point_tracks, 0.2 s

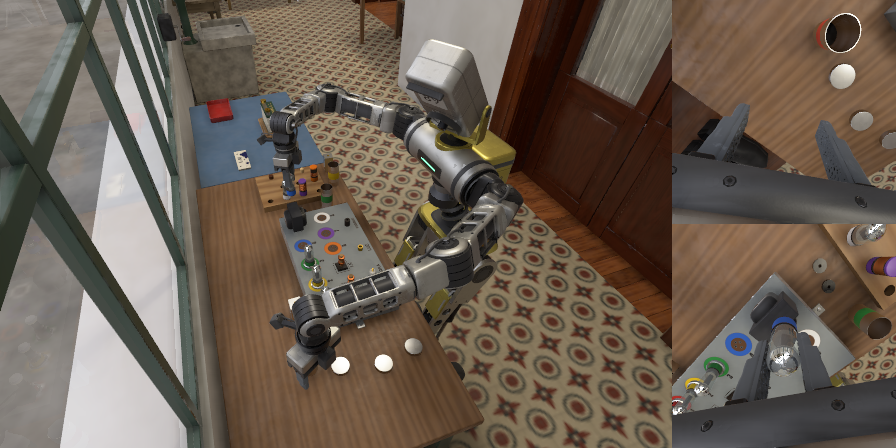R -151 -142 1301, 2 73 69, 23 -67 70, 27. L -42 318 870, 2 73 69, 66 -52 54, 68. Base. Camera 1020, -2 -73 -69
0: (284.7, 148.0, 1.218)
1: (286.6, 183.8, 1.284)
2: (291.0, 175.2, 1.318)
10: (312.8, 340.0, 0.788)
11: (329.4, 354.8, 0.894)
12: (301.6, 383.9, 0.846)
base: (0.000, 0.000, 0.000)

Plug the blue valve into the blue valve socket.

0: (287.9, 158.5, 1.195)
1: (290.4, 191.8, 1.270)
2: (293.3, 188.0, 1.284)
10: (312.9, 340.1, 0.788)
11: (329.4, 354.9, 0.894)
12: (301.7, 384.0, 0.846)
